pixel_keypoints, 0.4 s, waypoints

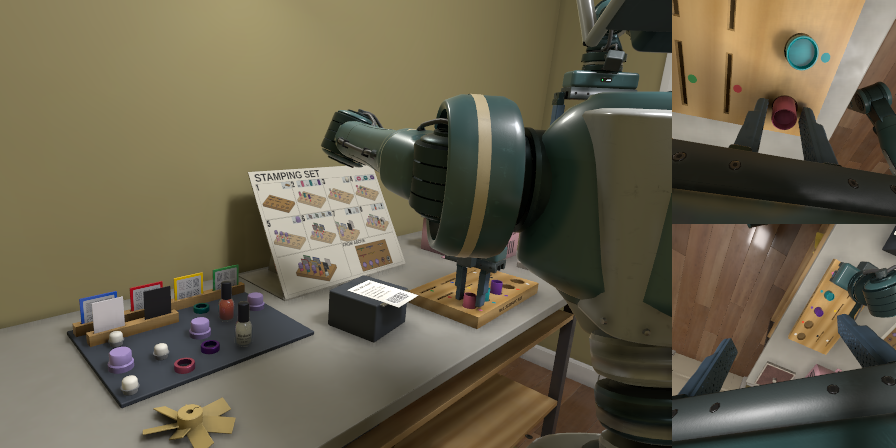R 462 -150 844, -5 97 24, -99 -7 8, 110. L 279 152 961, -4 97 25, 71 21 -67, 35. Base. Camera 414, 5 -97 -24

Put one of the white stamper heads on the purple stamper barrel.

R762274500 L637504487 B500500500
